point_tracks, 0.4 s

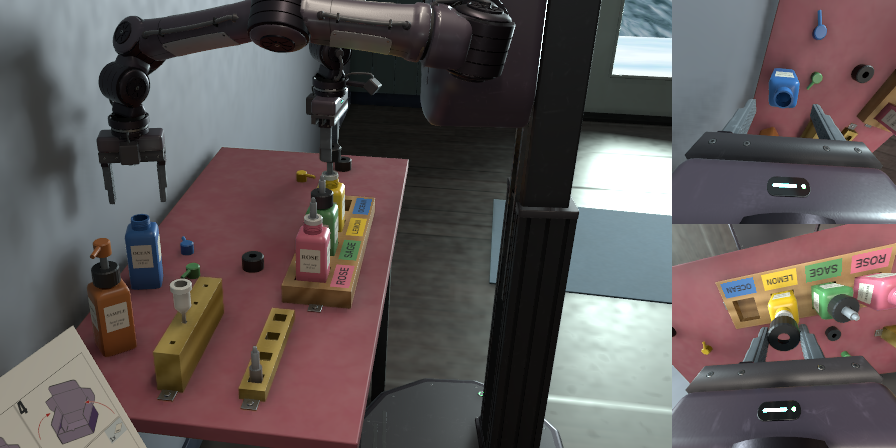R -13 -147 1537, -1 89 45, -24 43 -87, 43. L -360 -52 1387, -1 89 45, 99 -5 11, 79. Base. Camera 762, 1 -89 -45
0: (329.1, 92.4, 1.484)
1: (332.5, 144.7, 1.565)
2: (324.7, 155.6, 1.510)
10: (129.4, 131.8, 1.333)
11: (164.7, 193.1, 1.392)
12: (108.9, 195.5, 1.381)
base: (0.000, 0.000, 0.000)

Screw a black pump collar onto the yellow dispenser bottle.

0: (329.0, 108.0, 1.497)
1: (331.7, 160.0, 1.574)
2: (325.2, 169.5, 1.528)
10: (129.5, 131.9, 1.333)
11: (164.8, 193.1, 1.392)
12: (108.9, 195.5, 1.381)
